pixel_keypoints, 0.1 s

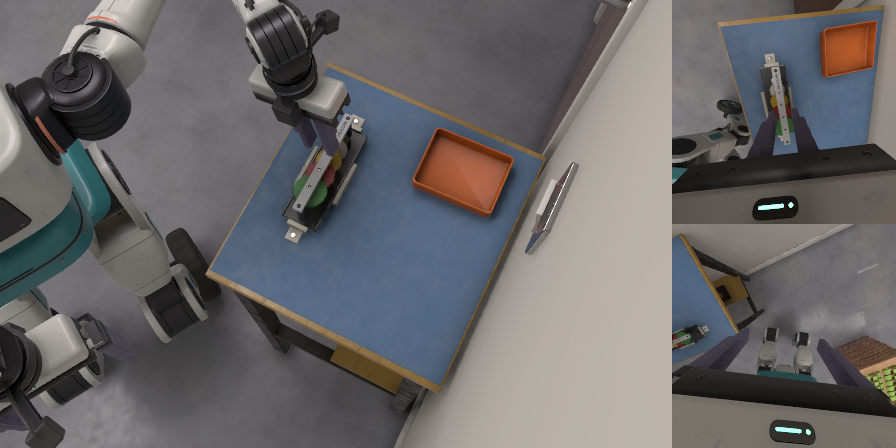R -302 187 843, 3 31 95, -85 51 -14, 128. L -23 -125 1117, 19 39 90, 87 36 -34, 28. Base. Camera 1950, -3 -31 -95

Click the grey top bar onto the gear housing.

R195722500296688500182793500 L465273488497349489469334489 B500500500
